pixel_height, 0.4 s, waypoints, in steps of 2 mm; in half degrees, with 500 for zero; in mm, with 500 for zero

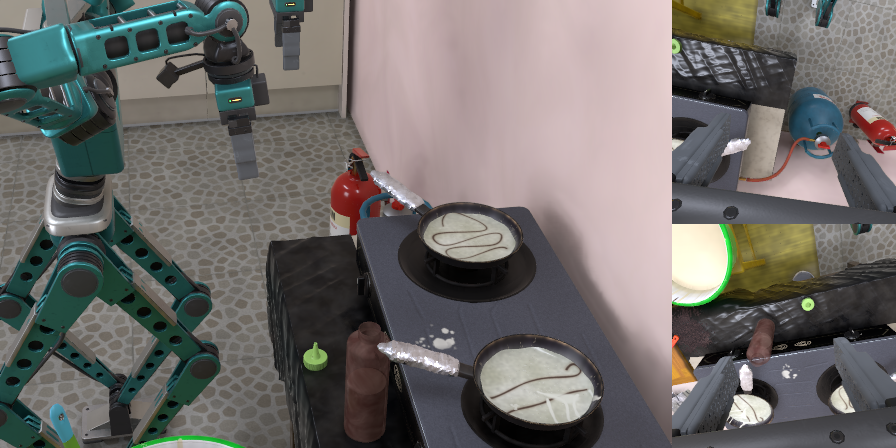R -117 667 1142, 12 99 -3, -14 5 99, 88. L -76 687 1550, 0 100 0, -19 0 98, 94. Camera 1752, 1 57 82, 100 -2 0

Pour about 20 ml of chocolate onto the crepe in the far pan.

R288186524493511471500 L286050533
